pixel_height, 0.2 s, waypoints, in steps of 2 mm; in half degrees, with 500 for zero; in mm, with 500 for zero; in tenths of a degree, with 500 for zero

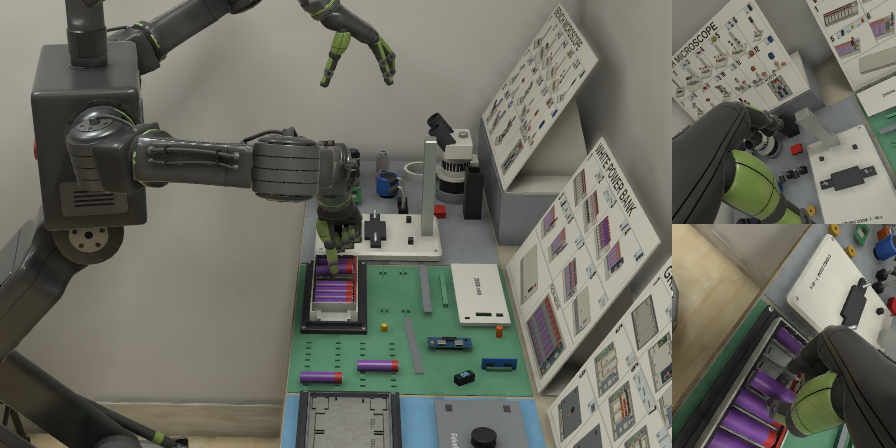R 4 912 1762, 11 95 -28, 4 28 96, 5, tips 16 33 124, 15 61 126, 7 45 62, -10 43 56, -22 42 51. L 42 626 1947, 0 100 0, -98 0 -17, 96, tips 15 12 123, 21 -106 124, 4 -106 125, -13 -107 122, -28 -104 102. Base. Camera 1743, 0 43 90, 100 -1 0

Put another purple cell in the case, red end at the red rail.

R333268413500499503495t501511496i502489497m500500500r500500500l500500500 L356078558500500500500 B500500500
